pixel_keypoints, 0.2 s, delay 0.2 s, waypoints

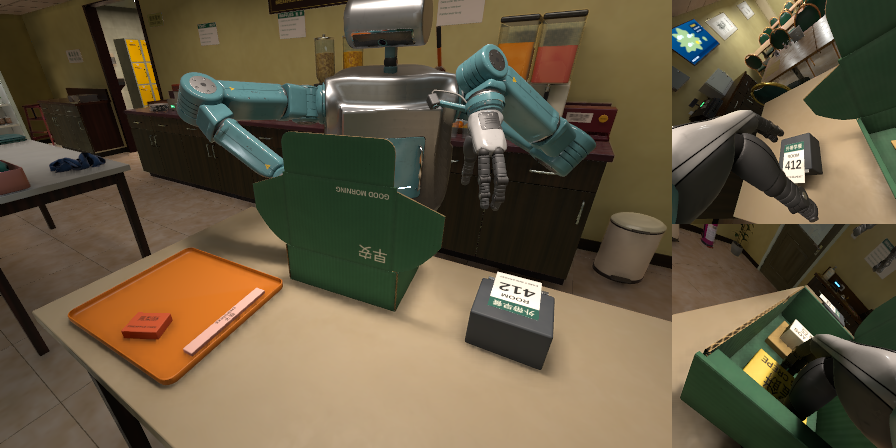R -1 87 804, 3 89 45, 89 18 -42, 46, tips 15 14 125, 21 75 125, 4 76 125. L 259 -63 599, 3 89 45, 2 -45 89, 96, tips 15 12 123, 21 -106 124, 4 -106 125. Base. Camera 458, -3 -89 -45

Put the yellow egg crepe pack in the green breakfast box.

R497483497486543499512554495t500499500i500502500m500502500 L650348499628433499650466499 B500499500
